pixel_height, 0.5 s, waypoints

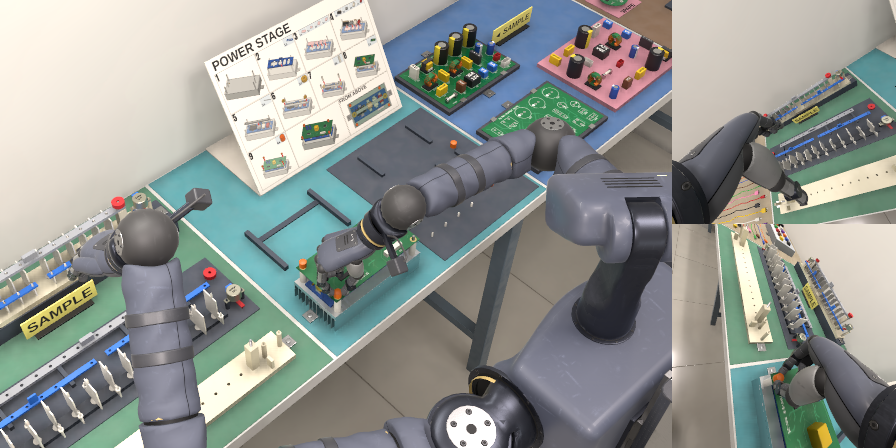R 14 1232 925, 0 100 0, -100 0 -6, 2, tips 15 35 124, 16 59 125, 6 45 62, -11 42 56, -22 42 51. L -287 980 741, 0 100 0, 77 0 -64, 96, tips 15 12 123, 21 -106 124, 4 -106 125, -13 -107 122, -28 -104 102. Base. Camera 1333, 1 75 66, 100 -1 0

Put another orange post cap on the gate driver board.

R337289101500500500508t500494500i500506500m500500500r500500500l501500501 L125285353 B500500500
